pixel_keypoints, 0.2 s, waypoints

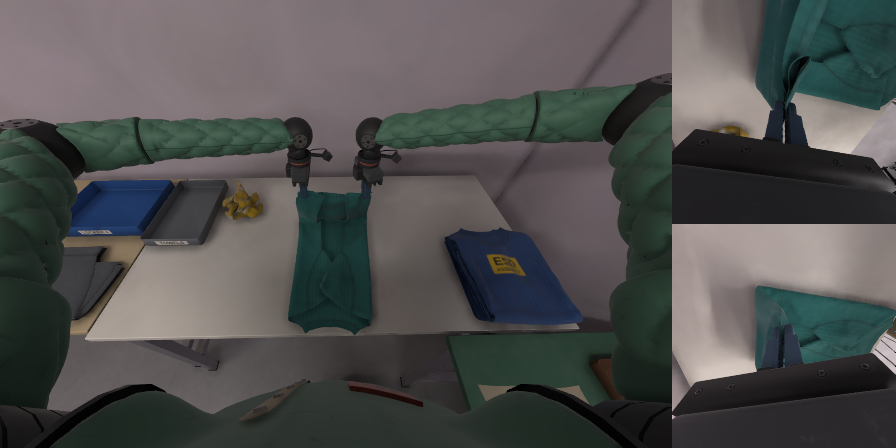R 100 -101 762, 1 68 73, 35 68 -64, 4. L -108 -103 766, 0 68 73, 1 73 -68, 5. Base. Head 0 49. Camera 724, 0 -65 -76

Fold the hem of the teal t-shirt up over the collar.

R532420453529465455531469463 L462420455465472455467461465 B500500500 E500499
